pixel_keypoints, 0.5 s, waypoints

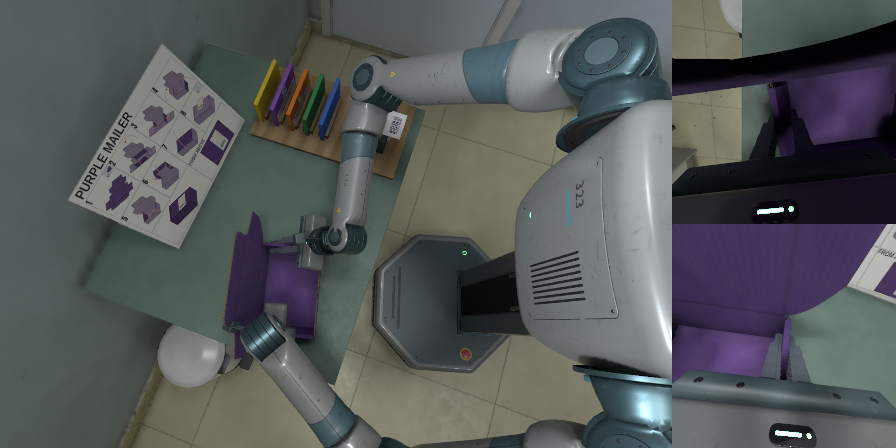R -160 63 1041, -71 12 69, 8 -97 25, 9. L -135 273 991, 1 23 97, 7 -97 23, 23. Base. Camera 1055, -1 -25 -97

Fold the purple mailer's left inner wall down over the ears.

R469527501439537503440527500 L439666501447657498446670503 B500500500
